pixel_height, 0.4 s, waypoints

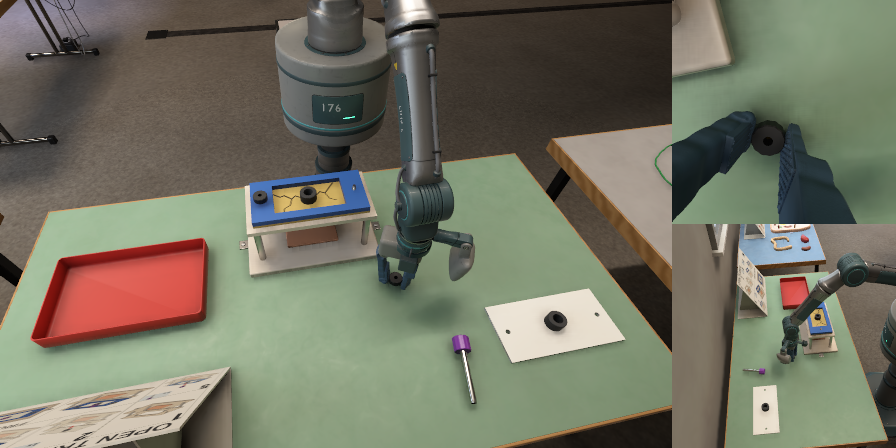R 150 682 406, 0 100 -1, 96 -1 -29, 28. Base. Camera 695, 1 77 64, 100 -1 0

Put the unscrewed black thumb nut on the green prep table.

R401279013500500500514 B500500500
